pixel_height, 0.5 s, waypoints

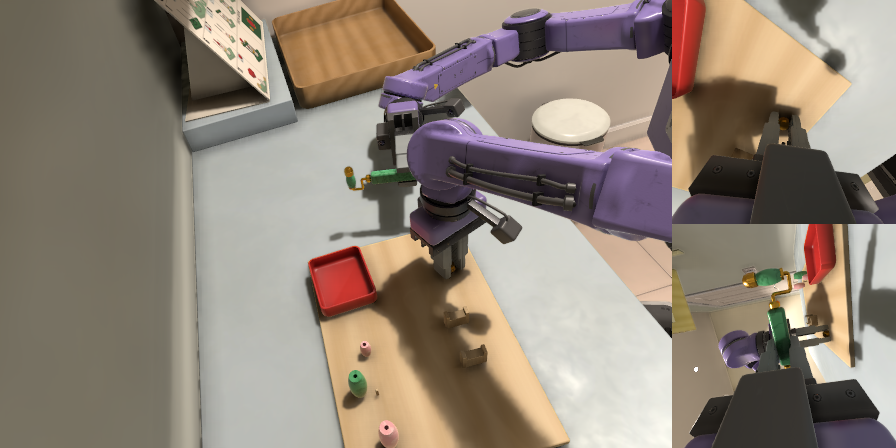R 22 495 575, -7 2 -100, 1 100 2, 19. L 67 581 457, 0 100 0, 84 0 54, 17. Base. Camera 604, -13 71 69, 98 18 0

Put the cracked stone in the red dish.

R406171109500500500481 L448254040500502500520 B500500500
